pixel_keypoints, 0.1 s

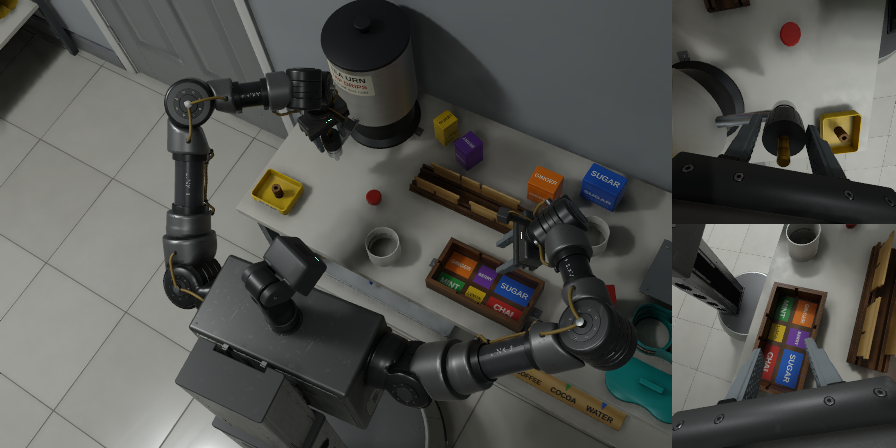R 355 69 1743, -38 38 84, 9 -89 44, 50. L -12 -202 1951, 18 45 88, -79 59 -14, 53. Base. Camera 2540, -17 -45 -88

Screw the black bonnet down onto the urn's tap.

R697516500665570500664525500 L485330500488392496500354504 B500500500
